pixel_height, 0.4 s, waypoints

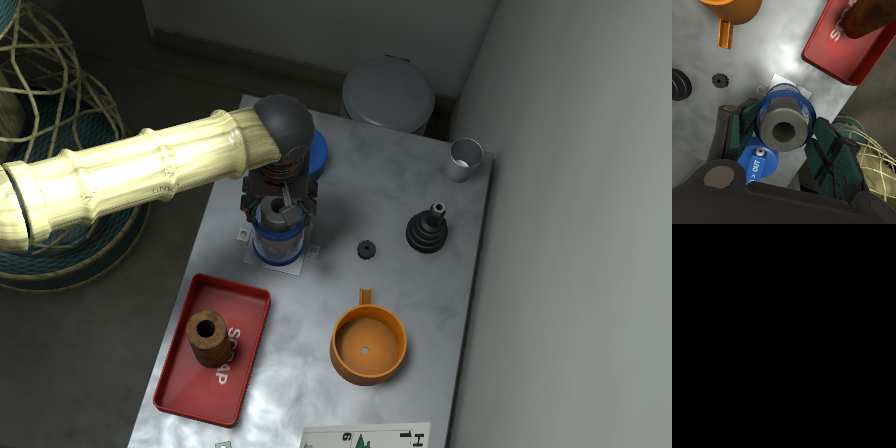R -9 1055 477, 0 100 0, -100 0 5, 70. Base. Camera 1213, 7 92 39, 100 -7 0

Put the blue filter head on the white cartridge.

R279201169500501500512 B500500500
